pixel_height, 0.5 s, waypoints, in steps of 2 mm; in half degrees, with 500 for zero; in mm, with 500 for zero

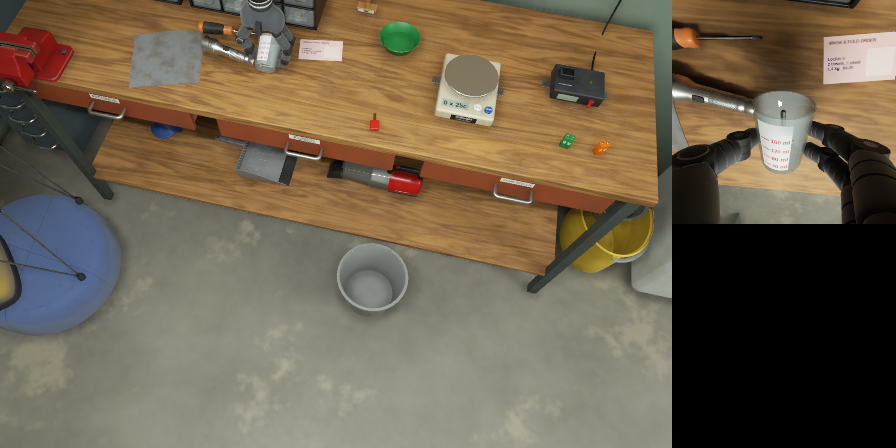R -168 1120 1028, -1 100 0, 98 1 -18, 55, tips 0 -41 176, 15 37 178, -15 35 178. Camera 2062, 2 91 42, 100 -2 0

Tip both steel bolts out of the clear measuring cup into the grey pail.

R265050483536503493485t500513497i500490498m500491498
